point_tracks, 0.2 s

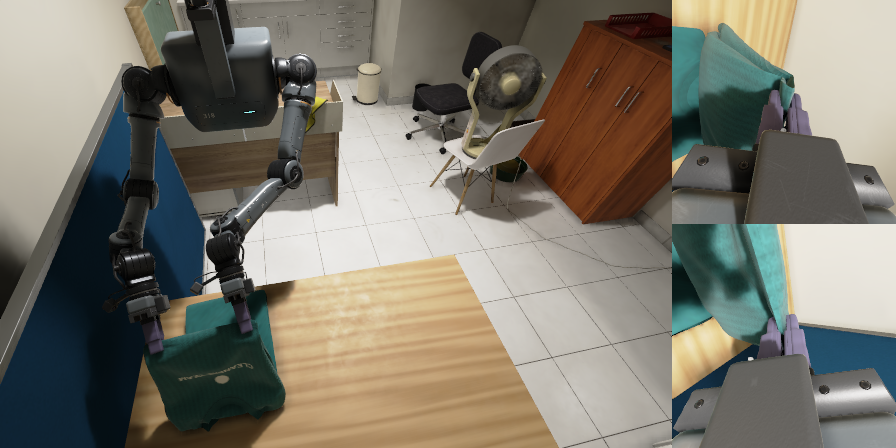R -431 297 780, 31 95 -10, 15 -15 -98, 7. L -226 260 817, 32 94 -10, 14 -15 -98, 9. Base. Camera 1838, 1 -67 -75
0: (144.1, 297.8, 0.792)
1: (158.7, 344.7, 0.793)
2: (154.2, 347.1, 0.767)
10: (232.0, 280.3, 0.829)
11: (244.8, 326.8, 0.803)
12: (246.3, 325.0, 0.831)
base: (0.000, 0.000, 0.000)

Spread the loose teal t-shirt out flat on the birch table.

0: (146.6, 295.8, 0.808)
1: (160.6, 341.9, 0.807)
2: (156.7, 343.9, 0.783)
10: (232.8, 278.7, 0.844)
11: (245.4, 324.2, 0.820)
12: (246.7, 322.7, 0.844)
